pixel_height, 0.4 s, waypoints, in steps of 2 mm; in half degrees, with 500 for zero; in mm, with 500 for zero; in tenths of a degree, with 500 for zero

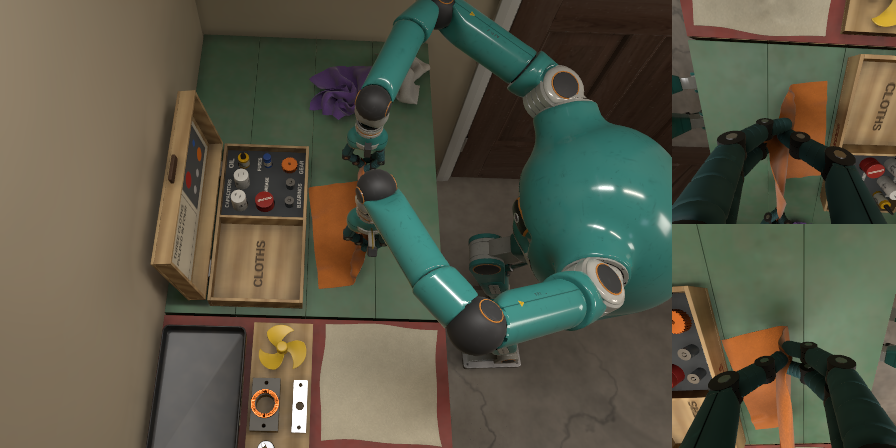R 114 1260 770, -1 100 0, 100 1 -2, 0, tips 0 -5 141, 12 6 145, -12 5 144. L 110 1213 546, -1 100 0, -100 -1 3, 0, tips 0 2 142, 12 0 143, -12 -7 145. Base. Camera 2126, 4 90 44, 100 -4 0

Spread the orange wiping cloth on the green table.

R372168420501500499500t500522485i500480489m500481489 L376249444500500500500t500477483i500515492m500523487
